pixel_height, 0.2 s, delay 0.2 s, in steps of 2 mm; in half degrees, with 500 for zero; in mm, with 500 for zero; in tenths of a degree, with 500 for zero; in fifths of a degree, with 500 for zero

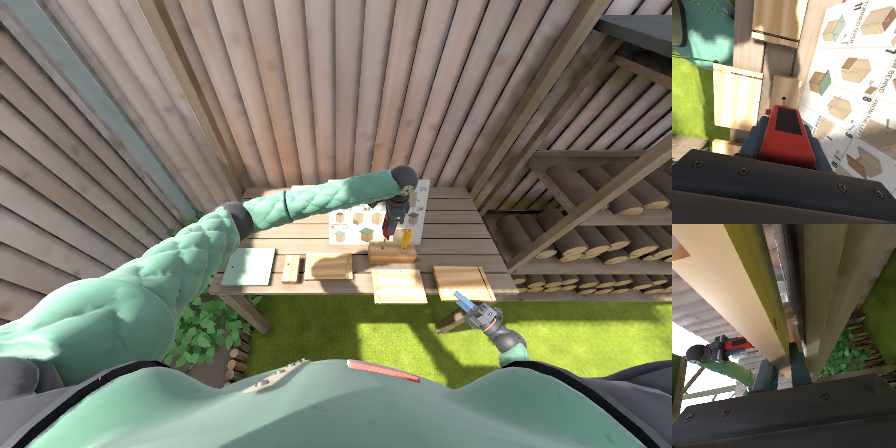R 460 853 310, -62 0 78, 0 100 -1, 16. L 192 647 499, 0 100 0, 2 0 100, 42. Base. Head 0 52. Camera 1644, 0 79 61, 100 0 0

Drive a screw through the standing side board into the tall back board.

R455295396501500499484 L389221504500500500490 B500500500
